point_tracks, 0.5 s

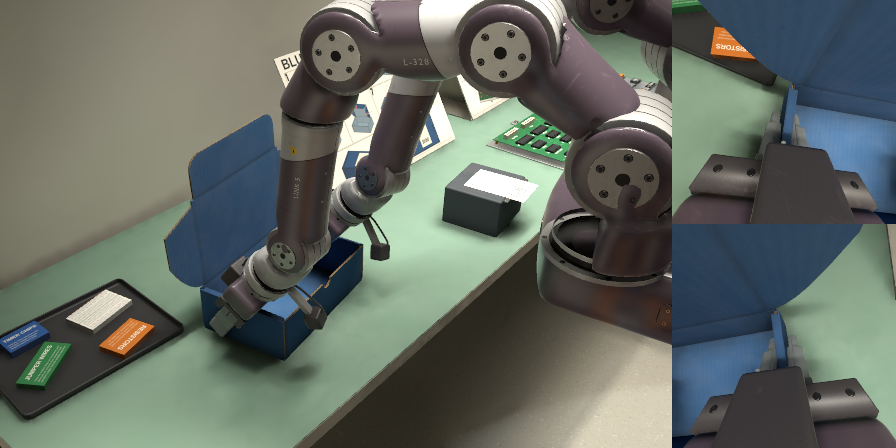R -51 39 1213, -54 51 67, 51 -44 74, 13. L -162 142 1055, -52 53 67, 51 -44 74, 13. Base. Camera 701, 0 -85 -52
0: (343.6, 209.4, 1.132)
1: (299.3, 251.0, 1.201)
2: (310.1, 241.7, 1.226)
10: (261.1, 281.1, 0.974)
11: (231.4, 313.8, 1.067)
12: (217.4, 326.0, 1.043)
base: (0.000, 0.000, 0.000)

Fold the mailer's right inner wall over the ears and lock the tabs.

0: (343.8, 213.5, 1.138)
1: (300.6, 253.8, 1.209)
2: (309.3, 246.2, 1.229)
10: (261.7, 287.5, 0.979)
11: (229.6, 319.9, 1.069)
12: (219.4, 328.9, 1.051)
